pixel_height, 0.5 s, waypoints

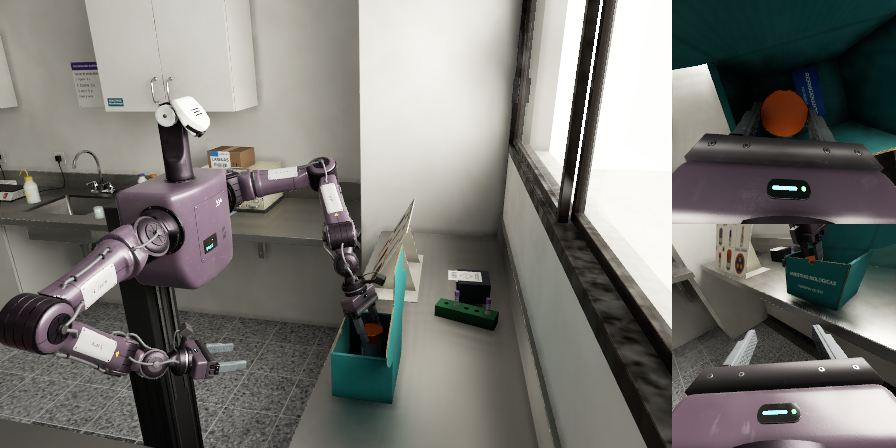R -284 730 1036, 81 29 52, 54 0 -84, 80. L 77 731 1133, 32 93 -21, -55 0 -83, 61. Base. Camera 837, -1 34 94, 100 3 0

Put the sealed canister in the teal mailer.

R233355106500500500500 L370334096500500500511 B500500500
